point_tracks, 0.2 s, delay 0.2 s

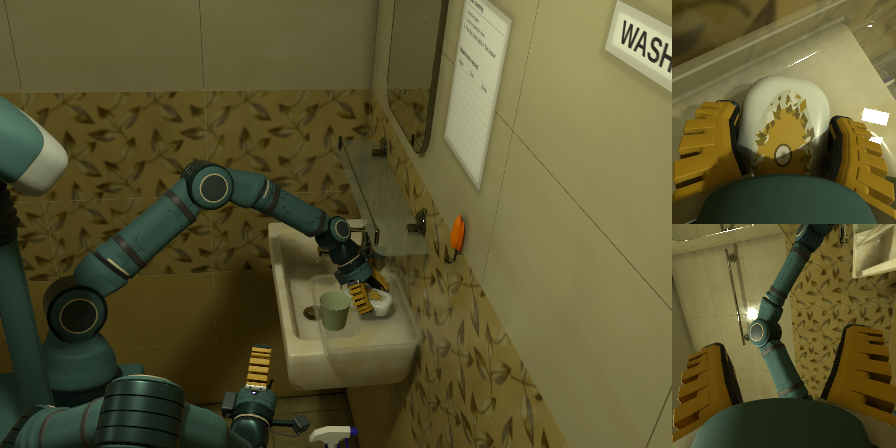R -132 261 1293, 11 -69 72, -3 72 69, 75. L 95 185 1711, 53 84 16, -47 44 -76, 66. Camera 1092, 5 -85 -53
0: (250.6, 423.3, 1.207)
1: (262.0, 349.6, 1.260)
2: (264.2, 379.7, 1.326)
10: (348.2, 258.3, 1.691)
11: (366.3, 308.6, 1.678)
12: (381.4, 290.0, 1.743)

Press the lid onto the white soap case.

0: (250.6, 423.3, 1.207)
1: (262.0, 349.7, 1.260)
2: (264.2, 379.6, 1.326)
10: (348.3, 257.3, 1.690)
11: (369.7, 303.6, 1.690)
12: (378.4, 292.8, 1.728)
